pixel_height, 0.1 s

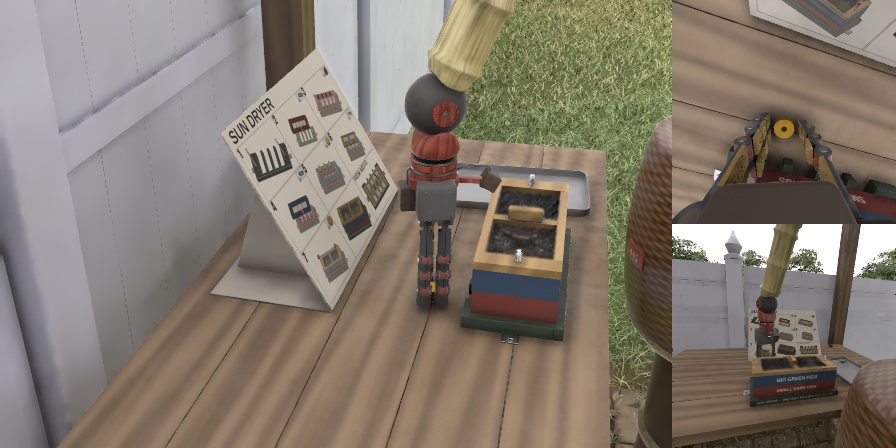R 124 649 1037, 0 100 0, -6 0 100, 42. Camera 672, -1 47 88, 100 2 0

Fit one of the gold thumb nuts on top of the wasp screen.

R429282023500500500482
